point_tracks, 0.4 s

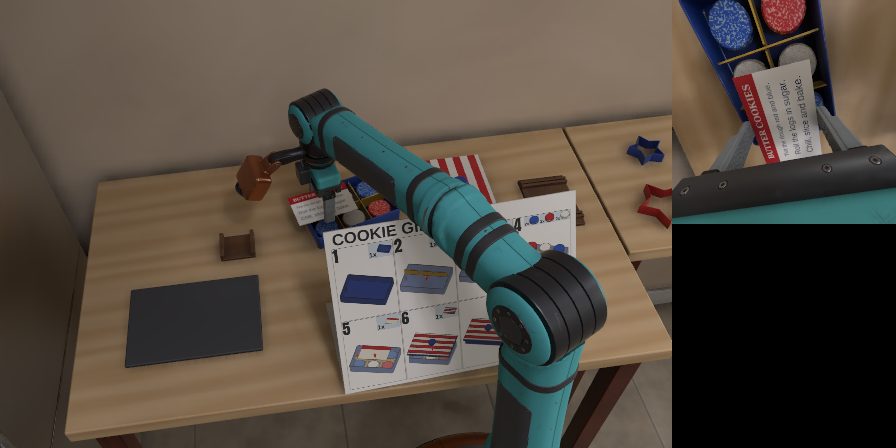R -29 -46 1385, 3 65 76, 35 71 -62, 79. Base. Camera 1088, -3 -65 -76
0: (318.2, 157.7, 1.294)
1: (312.8, 183.9, 1.416)
2: (329.2, 217.3, 1.354)
base: (0.000, 0.000, 0.000)

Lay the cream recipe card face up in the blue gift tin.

0: (344.5, 151.2, 1.307)
1: (336.3, 178.6, 1.427)
2: (356.1, 209.4, 1.369)
